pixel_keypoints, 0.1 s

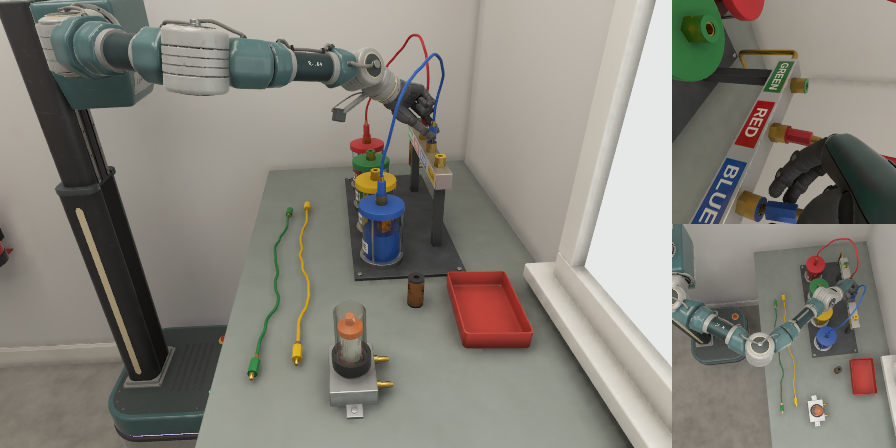R 205 -198 988, 73 67 12, 24 -43 87, 21, tips 14 29 124, 24 64 125, 6 65 126, -10 41 61, -22 40 54. Base. Camera 1356, -5 -87 -49

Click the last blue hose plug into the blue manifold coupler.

R558294482593364492594353497t500500500i500501500m500501500r500500501l500499502 B500500500
